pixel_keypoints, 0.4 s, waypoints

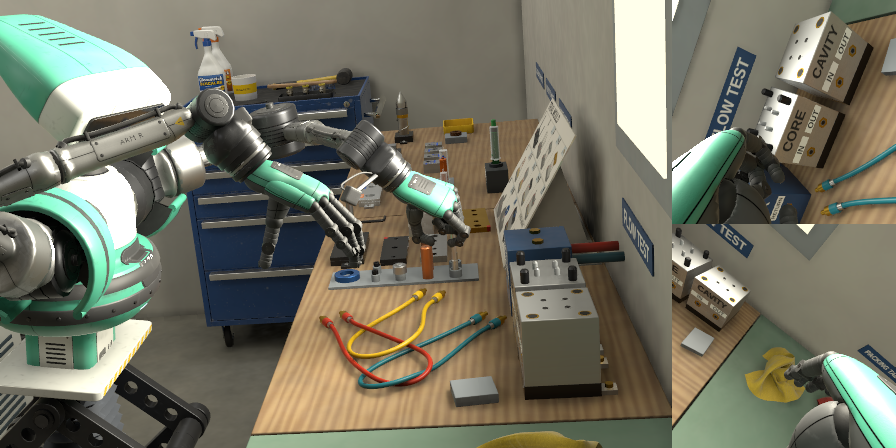R -33 42 1273, 10 95 28, 99 -7 -13, 96, tips 15 -12 123, 21 106 124, 4 106 125, -13 107 122, -28 104 102. L 179 37 1662, 28 78 56, -87 -4 49, 12, tips 17 -27 107, 18 -65 108, 6 -43 74, -10 -40 66, -21 -39 60. Base. Camera 1537, -10 -95 -28

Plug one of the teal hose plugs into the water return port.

R463412500 L600532526619598529633601529t500499499i500502500m500499500r500501500l500500500 B500500500
